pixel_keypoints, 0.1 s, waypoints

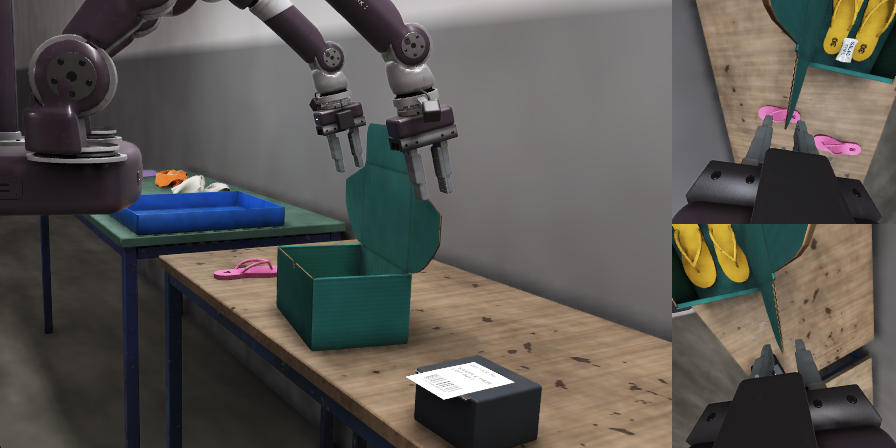R 153 -56 1120, 22 94 25, 93 -28 24, 32. L 28 -128 1509, 22 94 25, -93 28 -25, 32. Base. Camera 1204, 3 -98 -18

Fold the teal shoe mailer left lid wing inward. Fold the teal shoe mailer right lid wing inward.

R591370508577485502608480503 L505352506498438502520434503 B499500500
